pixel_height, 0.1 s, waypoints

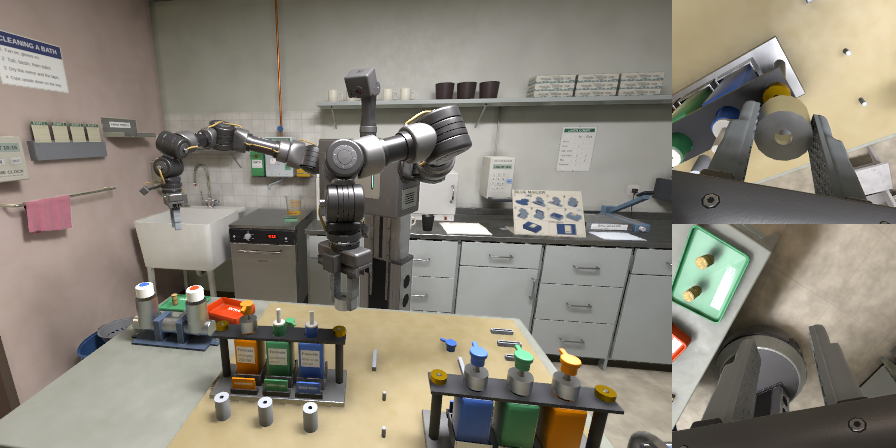R -577 299 1151, 0 100 0, -60 1 80, 38. L 16 328 630, 0 100 1, 69 0 -72, 37. Base. Camera 553, 0 25 97, 100 0 0

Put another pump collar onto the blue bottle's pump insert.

R176224253500499501500 L319298230499460500463 B500500500
